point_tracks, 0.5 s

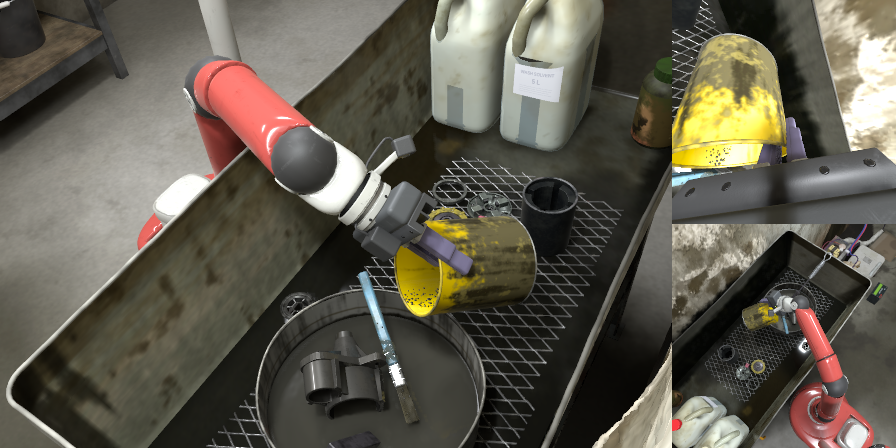R 146 49 797, 82 55 15, 34 -28 -90, 8. Camera 852, -12 -69 -71
0: (375.5, 208.5, 0.780)
1: (450.4, 266.2, 0.810)
2: (462.2, 261.1, 0.785)

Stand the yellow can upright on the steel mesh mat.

0: (408.7, 165.8, 0.823)
1: (457.8, 239.8, 0.858)
2: (469.7, 235.6, 0.844)
